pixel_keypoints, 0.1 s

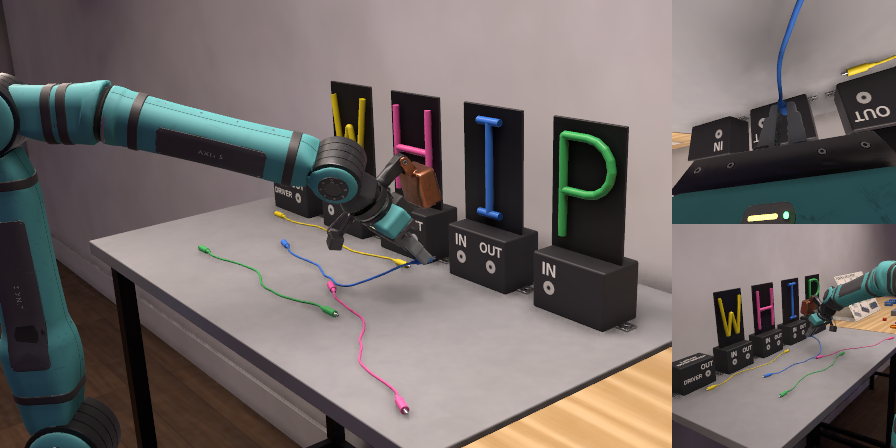R 142 52 1494, 63 61 48, -42 -25 87, 10. Camera 579, -6 -95 -30

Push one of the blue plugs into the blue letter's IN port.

R559486501600551510593547503
